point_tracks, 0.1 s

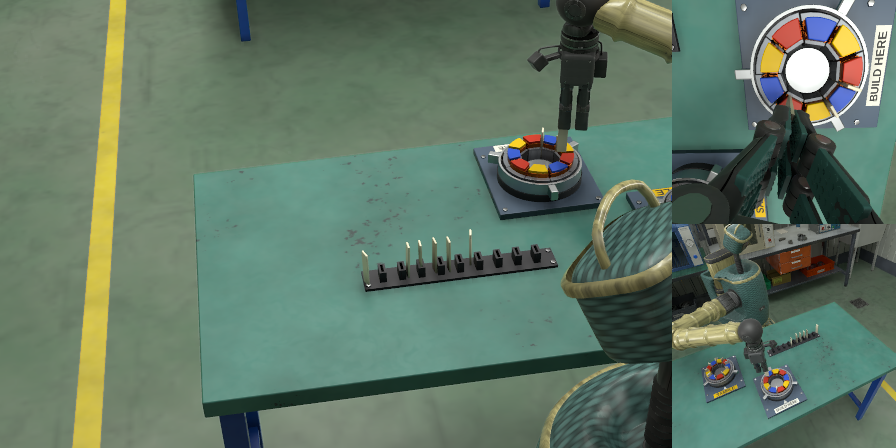R 422 -187 1957, 6 80 60, 19 -60 78, 2. Base. Camera 1234, -6 -79 -61
0: (577.0, 58.3, 1.885)
1: (572.1, 121.4, 1.948)
2: (572.4, 114.8, 1.966)
base: (0.000, 0.000, 0.000)

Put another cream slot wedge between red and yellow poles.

0: (582.7, 55.4, 1.903)
1: (578.4, 117.2, 1.968)
2: (577.3, 111.3, 1.984)
